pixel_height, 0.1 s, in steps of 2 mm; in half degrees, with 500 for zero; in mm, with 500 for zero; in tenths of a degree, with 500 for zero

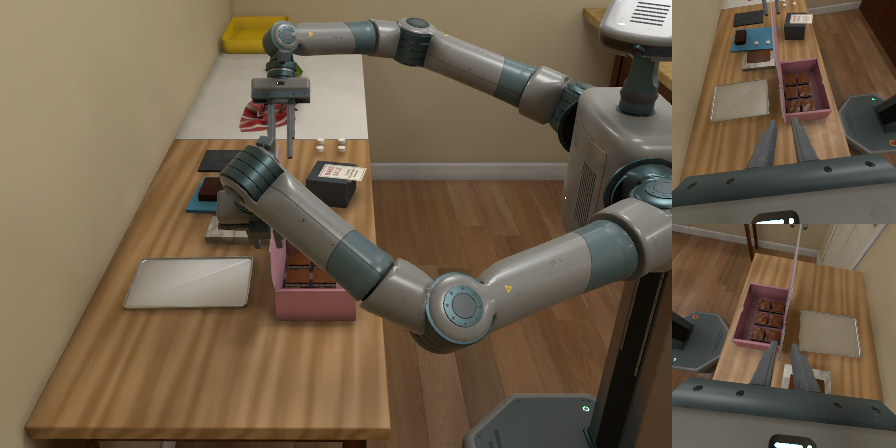R -125 649 1416, 0 81 -59, -100 0 -1, 26. L -122 641 1036, -1 79 62, 100 -1 2, 26. Base. Camera 1708, 0 51 86, 100 1 0

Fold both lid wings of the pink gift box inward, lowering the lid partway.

R280152530 L266232531496503502500 B500500500
